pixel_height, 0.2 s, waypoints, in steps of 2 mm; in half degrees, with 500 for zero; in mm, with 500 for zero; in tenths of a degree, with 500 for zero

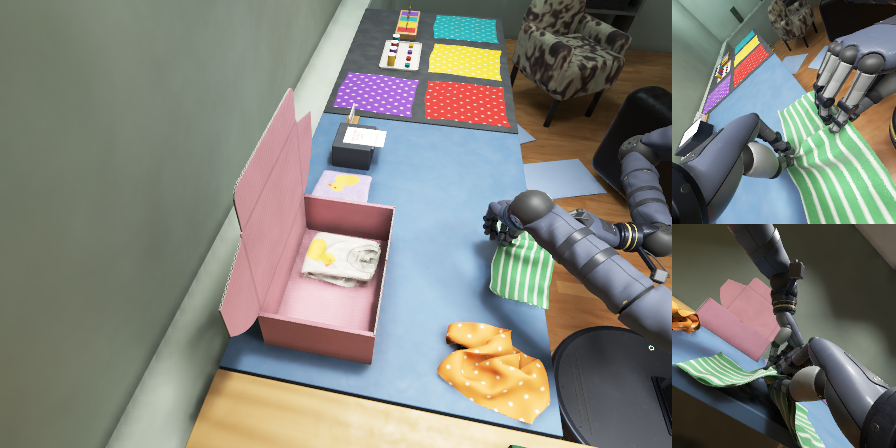R 475 727 608, -79 60 12, -59 -80 9, 0, tips 16 40 125, 21 51 126, 4 48 126, -13 47 122, -27 49 109. L 384 730 626, 0 100 0, -20 0 -98, 0, tips 15 -40 125, 23 -51 126, 8 -51 126, -13 -47 122, -28 -49 109. Base. Camera 1588, 0 73 68, 100 1 0

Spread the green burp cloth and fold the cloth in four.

R550236445500500505501t505540477i498477489m502488493r500500500l500500500 L505231443500500500500t506460478i496524488m496513493r500500500l500499500 B500500500
